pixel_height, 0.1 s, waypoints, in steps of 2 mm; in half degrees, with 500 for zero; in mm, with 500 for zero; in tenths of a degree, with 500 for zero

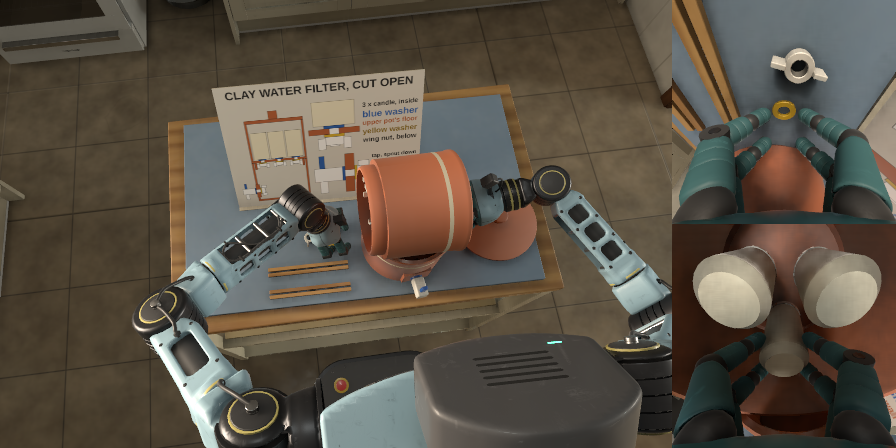R 177 911 329, -96 24 -15, -13 10 99, 36, tips 19 -26 131, 19 26 131, -19 24 130, -19 -24 131. L 0 1086 336, 31 95 3, -11 0 99, 27, tips 18 22 131, 19 -21 131, -19 -22 131, -19 21 131. Base. Camera 1941, 0 95 32, 100 0 0

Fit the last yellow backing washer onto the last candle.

R426212515500500500485t499517496i503473490m503475491r503524491 L337237427501500500502t500501500i500499501m500500500r500500500 B500500500
